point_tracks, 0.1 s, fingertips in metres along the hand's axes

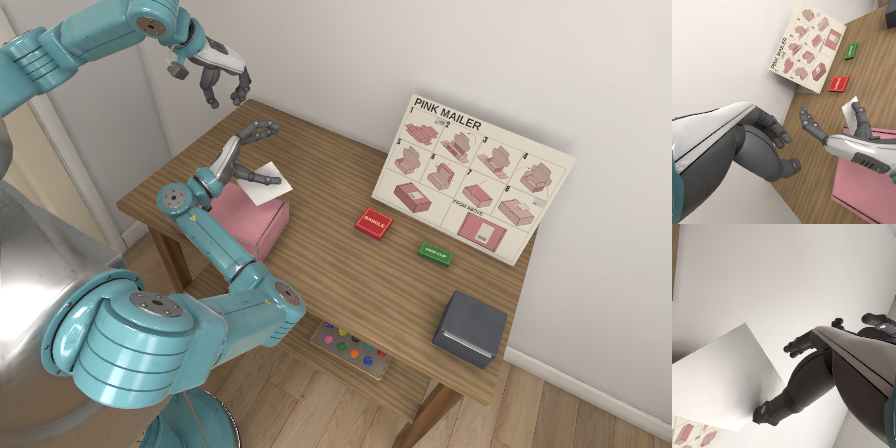R -132 -147 874, 94 -4 33, -7 -100 7, 96, tips 17 -7 123, 21 104 125, 4 106 126. L -220 -246 810, -22 53 82, -83 34 -44, 28, tips 15 -26 124, 21 -69 125, 4 -70 125. Base. Camera 841, 8 -64 -76
0: (215.2, 153.5, 0.835)
1: (275.0, 181.2, 0.870)
2: (272.0, 128.0, 0.878)
3 thumb: (0.017, -0.007, 0.123)
4 index: (0.021, 0.104, 0.125)
5 middle: (0.004, 0.106, 0.126)
10: (224.1, 45.9, 0.712)
11: (212.5, 101.9, 0.800)
12: (235.5, 96.9, 0.821)
13 thumb: (0.015, -0.026, 0.124)
14 index: (0.021, -0.069, 0.125)
15 middle: (0.004, -0.070, 0.125)
base: (0.000, 0.000, 0.000)

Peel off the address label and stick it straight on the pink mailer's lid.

0: (213.5, 150.2, 0.855)
1: (273.1, 174.8, 0.871)
2: (269.5, 122.6, 0.884)
3 thumb: (0.016, -0.007, 0.123)
4 index: (0.021, 0.106, 0.124)
5 middle: (0.004, 0.105, 0.126)
10: (244.9, 48.8, 0.704)
11: (229.1, 104.9, 0.790)
12: (252.5, 98.0, 0.815)
13 thumb: (0.016, -0.023, 0.124)
14 index: (0.021, -0.070, 0.126)
